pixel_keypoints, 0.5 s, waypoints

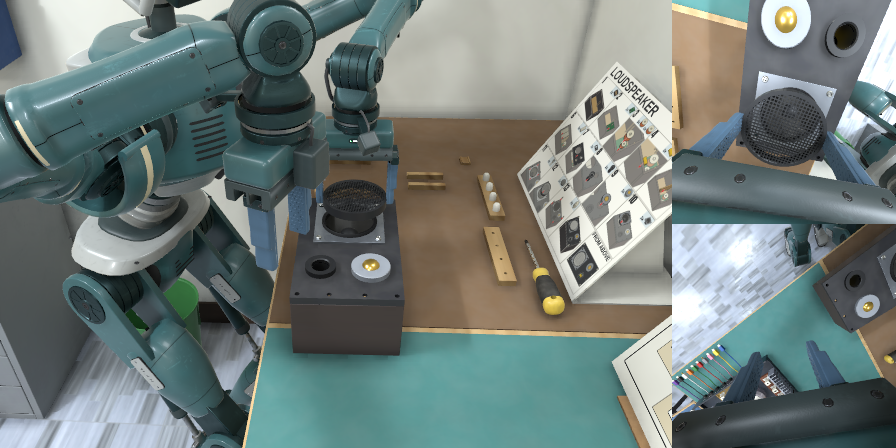R -53 15 589, 0 82 58, 42 -52 74, 56. L 30 -47 925, 1 82 57, -100 -2 4, 100. Base. Camera 656, 0 -82 -57

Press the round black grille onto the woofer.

R440359500 L515371504480472503549473504 B500500500
